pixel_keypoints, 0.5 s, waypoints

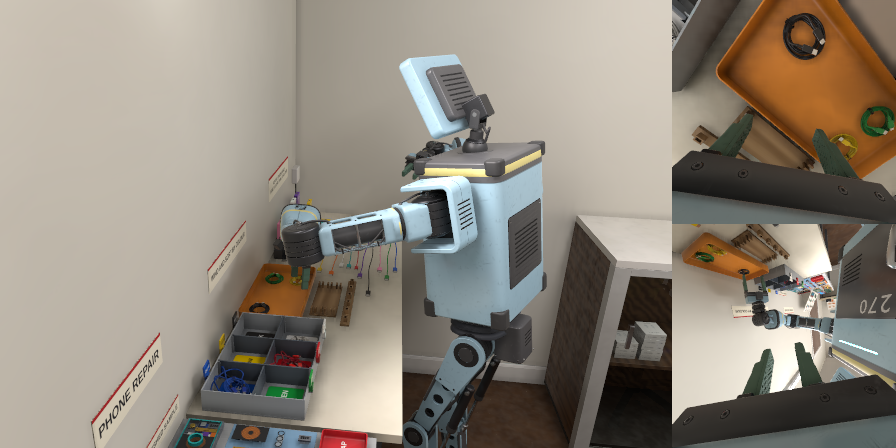R 262 -176 1948, -53 46 -71, 85 29 -45, 31. L -115 174 1731, -8 94 33, -40 -33 85, 83. Base. Camera 872, 3 -93 -35

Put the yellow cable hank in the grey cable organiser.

L465506582460546580466565581 B500500500
